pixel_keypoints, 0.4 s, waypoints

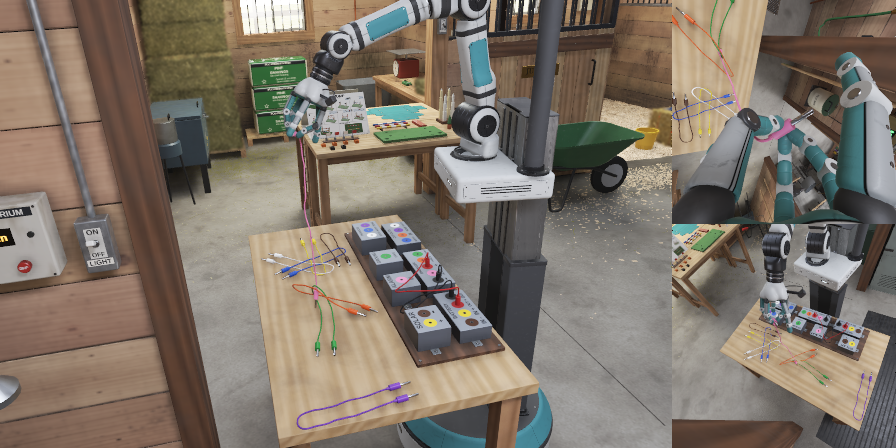R -113 -254 1381, -45 87 21, -84 -49 25, 9, tips 0 -14 145, 89 -29 145, 6 10 145, -6 10 144, -89 -29 145. Base. Camera 891, -5 -91 -42

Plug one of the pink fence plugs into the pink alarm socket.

R479280490463343486452334487t500529477i500500500m485477480r515478481l500500500 B501500500
